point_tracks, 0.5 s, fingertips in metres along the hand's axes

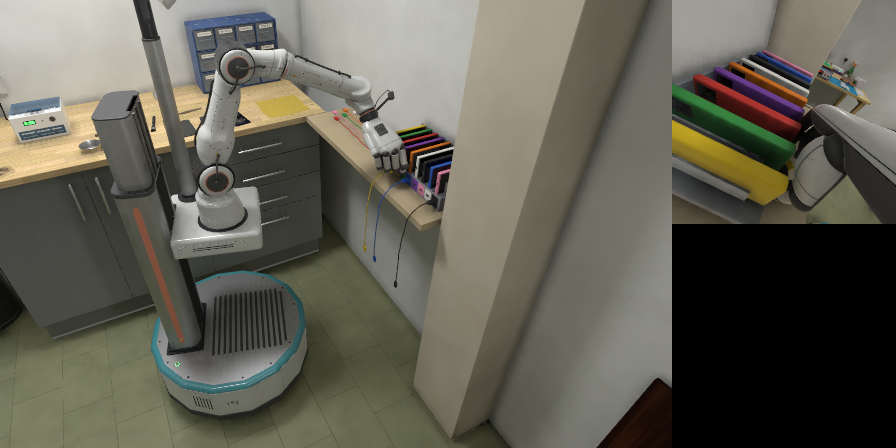R 203 -187 1541, 21 72 67, 44 54 -72, 13, tips 24 43 154, 25 92 156, 9 62 105, -14 57 93, -31 55 84. Base. Camera 1728, -1 -79 -61
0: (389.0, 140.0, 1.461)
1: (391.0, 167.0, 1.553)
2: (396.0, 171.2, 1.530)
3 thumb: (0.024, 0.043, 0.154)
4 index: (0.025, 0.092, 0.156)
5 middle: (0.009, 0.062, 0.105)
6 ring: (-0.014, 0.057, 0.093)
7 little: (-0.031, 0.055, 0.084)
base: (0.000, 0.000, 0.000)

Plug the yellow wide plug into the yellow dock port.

0: (387.7, 139.3, 1.459)
1: (390.7, 167.2, 1.546)
2: (393.8, 169.8, 1.531)
3 thumb: (0.026, 0.059, 0.150)
4 index: (0.027, 0.076, 0.151)
5 middle: (0.009, 0.062, 0.096)
6 ring: (-0.014, 0.059, 0.085)
7 little: (-0.029, 0.057, 0.077)
